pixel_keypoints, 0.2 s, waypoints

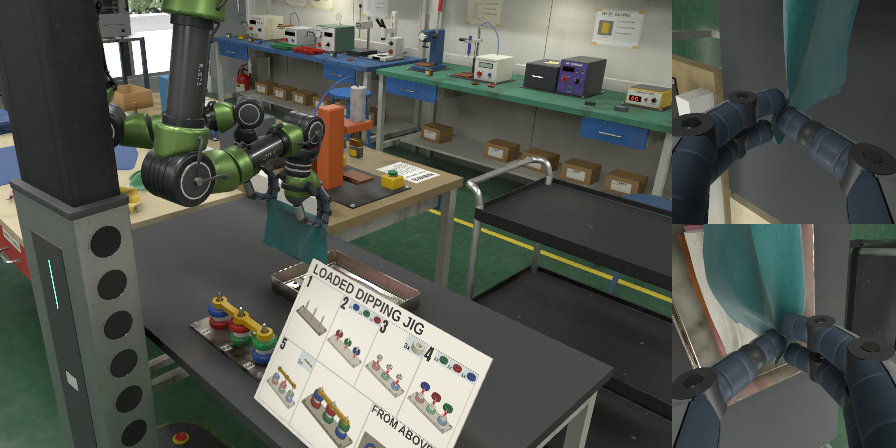R -40 -12 1481, 35 66 66, 65 -68 34, 0, tips 0 -8 146, 12 5 147, -12 6 147. L -178 -75 1616, 35 66 67, -64 69 -35, 0, tips 0 4 144, 12 -8 147, -12 -13 145. Base. Camera 814, 2 -91 -41

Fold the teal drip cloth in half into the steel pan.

R470444484487501484492493484t500512495i500492497m500491496 L417412486434466486439458486t500496498i500507497m500501499 B500500500
